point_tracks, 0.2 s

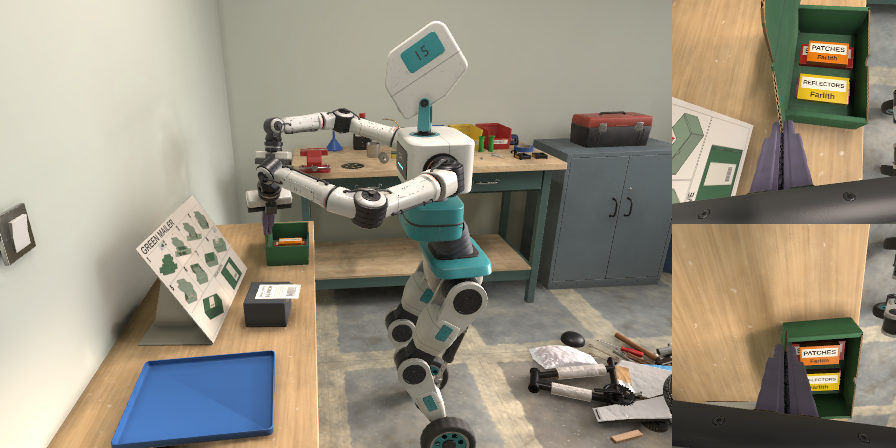R -237 -105 1772, -3 99 13, 98 5 -19, 2. L -218 19 1498, -14 64 75, 95 -13 28, 2. Base. Camera 698, -3 -93 -36
0: (272.4, 163.0, 1.757)
1: (269.2, 195.0, 1.774)
2: (274.8, 195.3, 1.770)
10: (267.7, 203.4, 1.407)
11: (269.9, 228.4, 1.501)
12: (263.1, 229.3, 1.495)
base: (0.000, 0.000, 0.000)

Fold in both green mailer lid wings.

0: (275.8, 163.2, 1.753)
1: (271.7, 195.1, 1.773)
2: (276.5, 195.6, 1.766)
10: (273.7, 202.8, 1.415)
11: (272.2, 228.0, 1.506)
12: (266.2, 229.1, 1.498)
